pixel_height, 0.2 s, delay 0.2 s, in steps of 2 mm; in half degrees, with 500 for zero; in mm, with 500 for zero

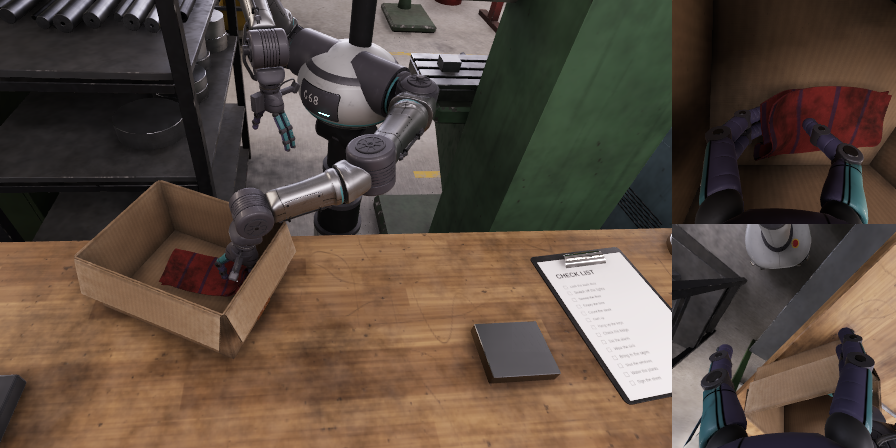R -97 465 689, 0 100 0, 77 0 -64, 83, tips 0 -50 96, 8 49 97, -8 49 97. L -145 624 450, -24 97 -4, -96 -23 18, 30, tips 0 21 96, 8 -20 97, -8 -20 97. Camera 1522, 5 72 69, 100 -7 0

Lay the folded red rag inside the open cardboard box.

R271134529 L236272458500500500502t500501500i500498500m500499500
